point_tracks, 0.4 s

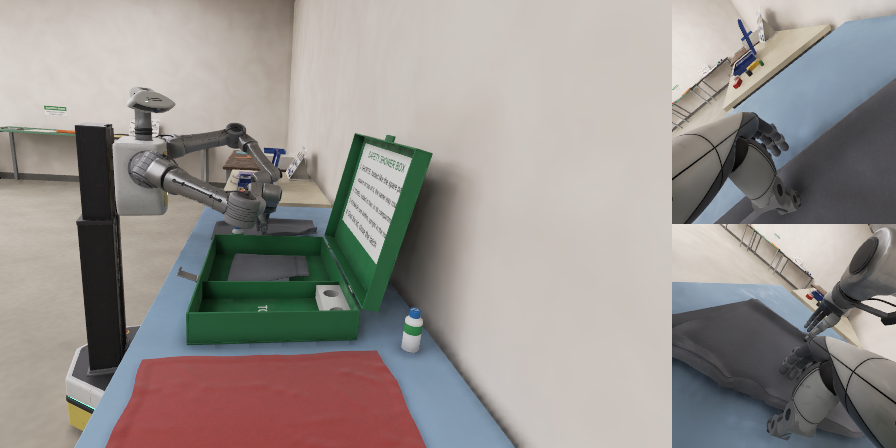R -330 33 1766, -10 94 32, -32 -34 89, 63, tips 12 11 134, 25 90 135, 6 90 135, -11 92 131. L -369 -34 1997, -7 97 23, 18 24 -95, 61, tips 12 -13 134, 25 -89 135, 6 -90 135, -12 -91 131. Base. Camera 557, 8 -96 -26
0: (261.8, 204.7, 1.727)
1: (262.0, 233.9, 1.729)
2: (259.2, 227.2, 1.803)
3: (0.012, 0.011, 0.134)
4: (0.025, 0.090, 0.135)
5: (0.006, 0.090, 0.135)
6: (-0.011, 0.092, 0.131)
10: (262.2, 192.6, 1.969)
11: (261.5, 218.1, 1.959)
12: (261.4, 214.5, 2.035)
13: (0.012, -0.013, 0.134)
14: (0.025, -0.089, 0.135)
15: (0.006, -0.090, 0.135)
16: (-0.012, -0.091, 0.131)
base: (0.000, 0.000, 0.000)

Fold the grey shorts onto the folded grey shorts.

0: (261.5, 208.2, 1.731)
1: (261.8, 237.3, 1.733)
2: (258.9, 230.5, 1.806)
6: (-0.011, 0.091, 0.131)
10: (261.9, 195.8, 1.973)
11: (261.3, 221.2, 1.962)
12: (261.2, 217.5, 2.040)
13: (0.013, -0.012, 0.134)
base: (0.000, 0.000, -0.001)
